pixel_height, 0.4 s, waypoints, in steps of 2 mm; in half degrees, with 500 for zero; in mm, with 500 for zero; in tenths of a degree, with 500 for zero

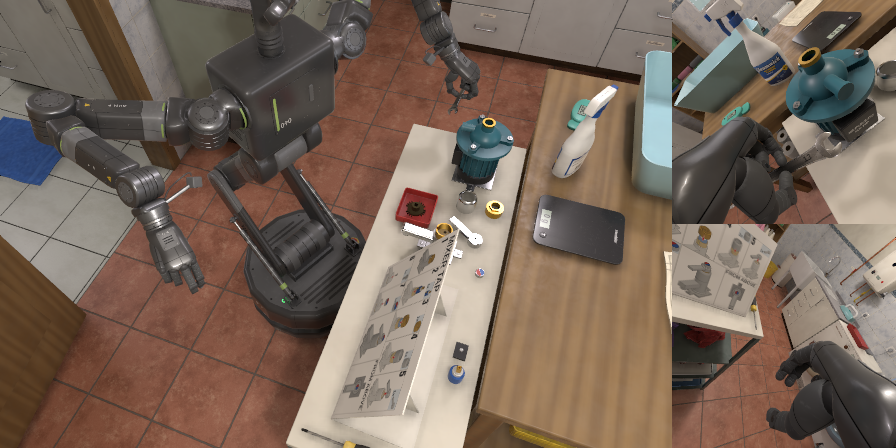R -353 930 513, -1 99 -15, 56 -12 -82, 35, tips 15 22 125, 24 72 126, 6 72 125, -10 40 66, -21 39 60. L 330 1016 1151, 1 100 -2, -90 2 44, 1, tips 17 -33 107, 19 -55 108, 7 -45 63, -10 -43 56, -22 -42 51. Base. Camera 1976, -3 82 57, 100 4 0

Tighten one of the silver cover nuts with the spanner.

R190276523500500500501t500499500m500499500r500500500l500500500 L449104469501548500499t500492495i501504499m500500500r500500500l500500500 B500500500
